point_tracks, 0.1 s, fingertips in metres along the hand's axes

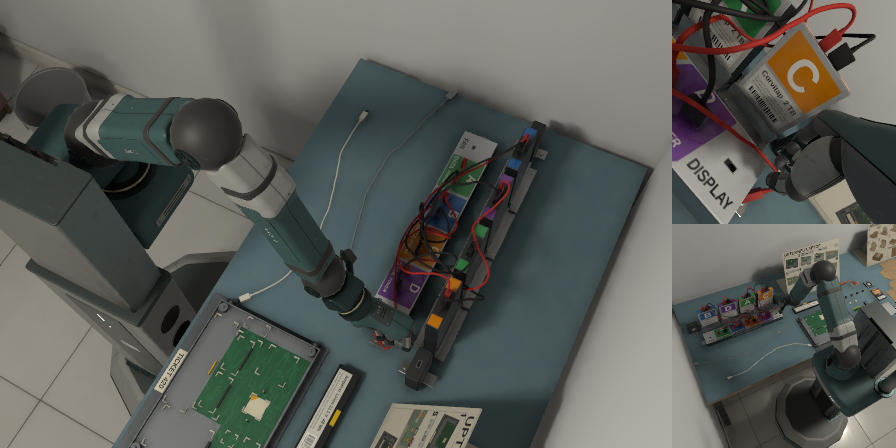R 108 222 1437, 9 58 81, 93 25 -28, 3, tips 15 34 124, 16 59 125, 6 43 73. Base. Camera 1431, -7 -44 -89
0: (390.4, 310.3, 1.340)
1: (386.8, 339.7, 1.440)
2: (398.2, 343.2, 1.434)
3 thumb: (0.015, 0.034, 0.124)
4 index: (0.016, 0.059, 0.125)
5 middle: (0.006, 0.043, 0.073)
base: (0.000, 0.000, 0.000)

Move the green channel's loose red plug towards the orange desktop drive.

0: (390.6, 310.5, 1.342)
1: (387.6, 340.1, 1.442)
2: (397.7, 343.2, 1.436)
4 index: (0.016, 0.058, 0.125)
5 middle: (0.006, 0.043, 0.074)
